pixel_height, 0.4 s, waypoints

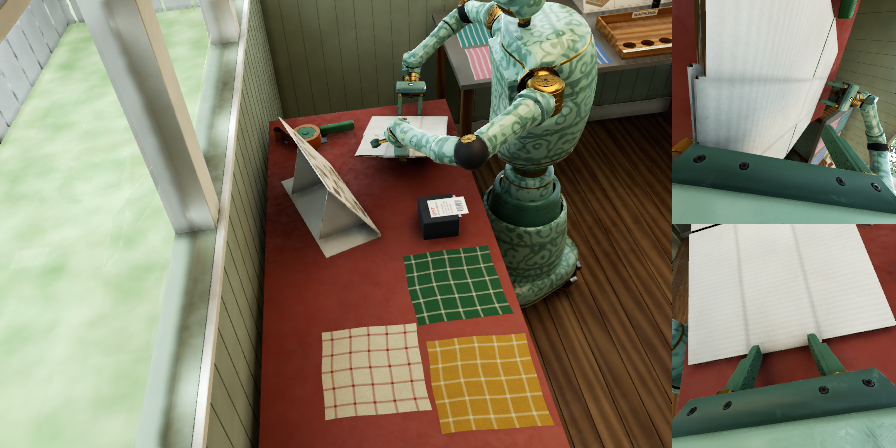R 143 1336 1960, -13 57 -81, -99 -1 15, 64. L 97 1222 1616, 10 72 69, 9 -70 71, 110. Base. Camera 1353, -8 70 71, 99 11 0

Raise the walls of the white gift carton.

R409112017 L403143126500500500499 B500500500
